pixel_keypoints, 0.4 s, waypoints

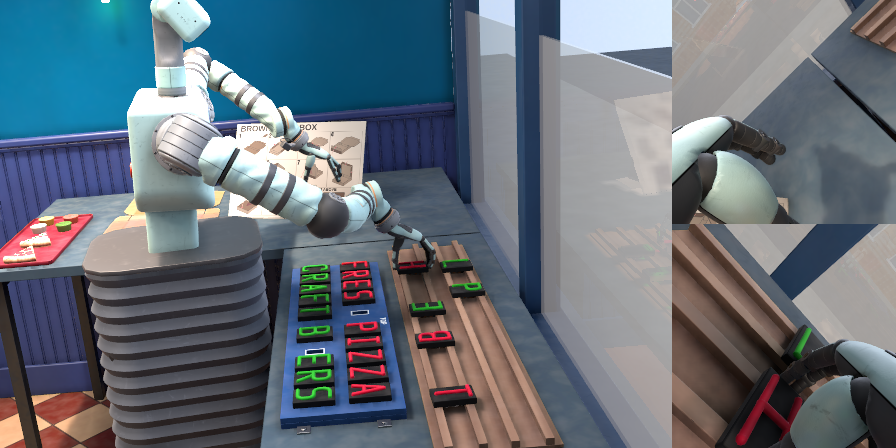R 184 97 2009, 8 95 30, 100 -8 -1, 68, tips 12 -1 105, 18 80 105, 3 81 106. L -41 -124 2349, 9 95 30, -98 13 -13, 81, tips 13 9 104, 18 -87 105, 3 -89 105. Base. Camera 743, -8 -95 -30

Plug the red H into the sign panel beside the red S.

R566472483553545483584542483t503543493i499468497m501485499 L481372500467437500502430500t500500500i500499500m500499500 B500500500
